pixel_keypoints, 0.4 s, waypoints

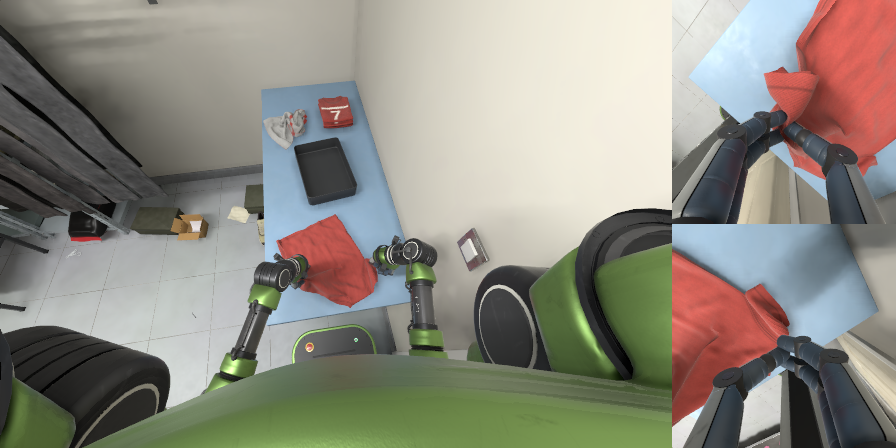R 162 162 886, 0 47 88, 92 36 -19, 0, tips 0 -2 142, 12 1 145, -12 0 145. L -126 195 877, 0 47 88, 60 -70 38, 0, tips 0 8 145, 12 -5 147, -12 -5 147. Base. Head -8 62. Camera 1818, 0 -47 -88

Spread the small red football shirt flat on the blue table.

R550548500540563501547568499t500496502i500502501m500503501 L458569512466581510461588511t500470481i500524486m500523487
